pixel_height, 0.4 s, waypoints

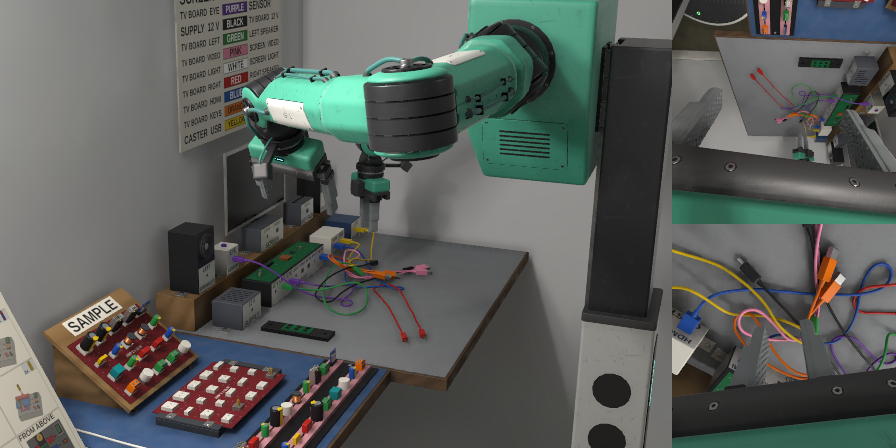R 87 679 2258, -1 100 -1, 47 -1 -88, 30. L -56 413 1522, 16 86 48, -88 -9 46, 110. Base. Camera 803, 0 29 96, 100 -1 0

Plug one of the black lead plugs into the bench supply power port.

R361229116501456500500 L298197389 B500500500
